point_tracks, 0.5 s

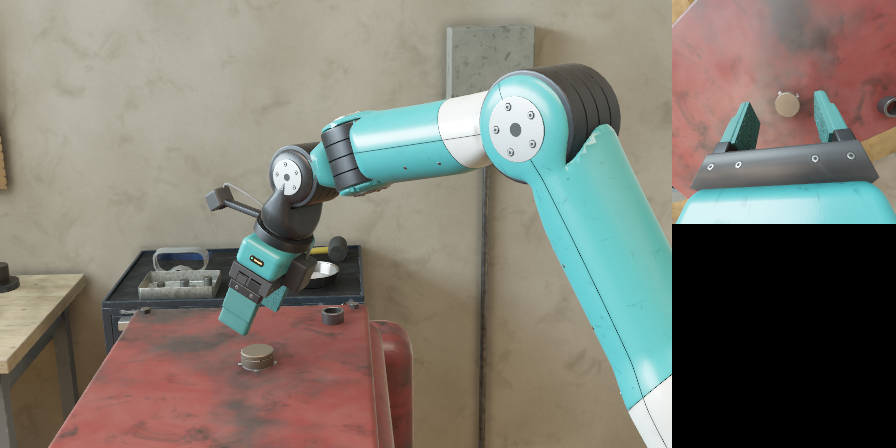R -100 100 1040, -37 83 42, 41 -27 87, 68. Camera 441, -3 -96 -26
0: (285.9, 223.6, 0.989)
1: (233.1, 319.5, 1.001)
2: (269.1, 293.7, 1.078)

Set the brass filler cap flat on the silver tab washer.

0: (290.8, 188.5, 0.977)
1: (238.2, 286.7, 0.987)
2: (272.2, 262.5, 1.066)
